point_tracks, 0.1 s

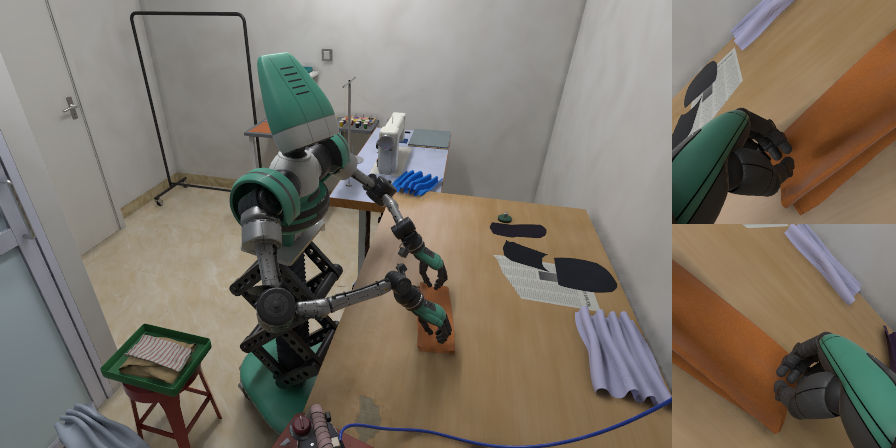R 274 318 1210, 2 86 51, 100 1 -6, 6, tips 18 51 120, 21 72 125, 4 72 125, -13 73 122, -27 75 109. L 316 204 1402, 1 86 50, -95 -14 26, 7, tips 18 -50 120, 21 -73 125, 4 -73 126, -12 -73 122, -28 -75 109. Base. Camera 1731, -1 -86 -51
0: (432.7, 300.3, 1.149)
1: (423.9, 331.4, 1.211)
2: (433.1, 331.7, 1.209)
3: (0.018, 0.051, 0.120)
4: (0.021, 0.072, 0.125)
5: (0.004, 0.072, 0.125)
6: (-0.013, 0.073, 0.122)
7: (-0.027, 0.075, 0.109)
10: (432.0, 254.0, 1.342)
11: (424.0, 282.5, 1.406)
12: (432.2, 284.0, 1.399)
13: (0.018, -0.050, 0.120)
14: (0.021, -0.073, 0.125)
15: (0.004, -0.073, 0.126)
16: (-0.012, -0.073, 0.122)
17: (-0.028, -0.075, 0.109)
base: (0.000, 0.000, 0.000)

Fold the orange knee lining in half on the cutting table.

0: (432.0, 301.0, 1.151)
1: (423.4, 332.0, 1.214)
2: (432.4, 332.3, 1.212)
6: (-0.013, 0.072, 0.122)
7: (-0.028, 0.075, 0.109)
10: (431.6, 254.8, 1.343)
11: (423.8, 283.3, 1.407)
12: (431.8, 284.7, 1.400)
13: (0.018, -0.051, 0.120)
